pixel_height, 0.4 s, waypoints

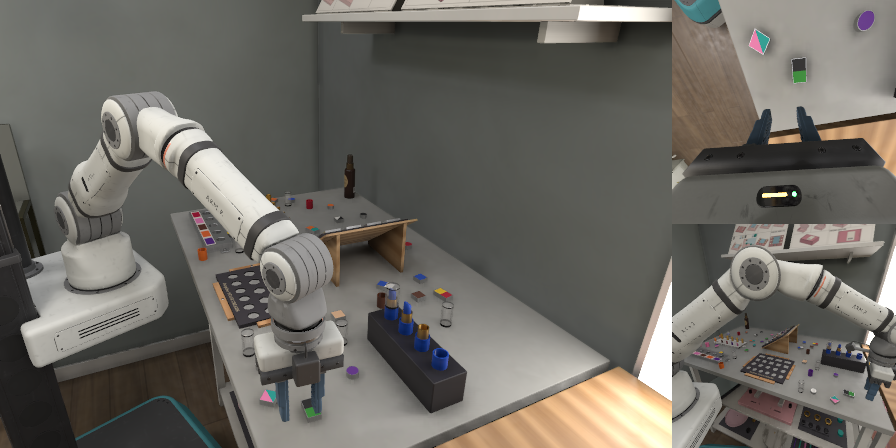R -47 495 488, -1 100 0, 94 0 33, 36. Base. Camera 567, 0 40 92, 100 -1 0

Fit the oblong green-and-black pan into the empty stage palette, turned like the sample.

R306393061 B500500500
